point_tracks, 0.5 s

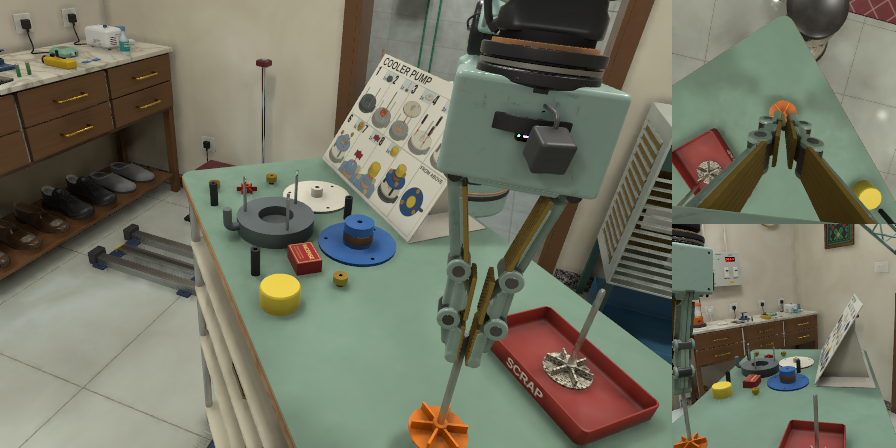R 124 107 465, -12 91 39, -96 -20 18, 6. Camera 499, 8 -86 -50
0: (496.2, 220.3, 0.417)
1: (479.2, 338.8, 0.462)
2: (451.3, 332.1, 0.467)

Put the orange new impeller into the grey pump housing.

0: (422.6, 131.5, 0.490)
1: (411.9, 240.6, 0.536)
2: (393.6, 236.8, 0.540)
